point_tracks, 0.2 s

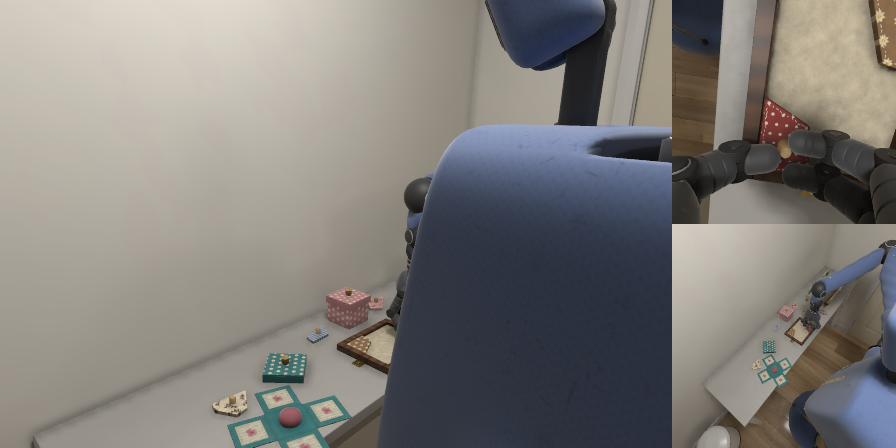R 202 283 1156, -1 97 24, -79 -16 59, 3, tips 0 -15 159, 15 13 160, -15 10 159. Base. Camera 578, 2 -97 -24
0: (416.8, 289.6, 1.127)
1: (418.2, 334.8, 1.150)
2: (410.0, 332.0, 1.163)
3: (0.000, -0.015, 0.159)
4: (0.015, 0.013, 0.160)
5: (-0.015, 0.010, 0.159)
base: (0.000, 0.000, 0.000)

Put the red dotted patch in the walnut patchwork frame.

0: (416.2, 289.5, 1.128)
1: (417.0, 334.4, 1.151)
2: (410.0, 332.0, 1.163)
3: (0.000, -0.013, 0.158)
4: (0.015, 0.009, 0.159)
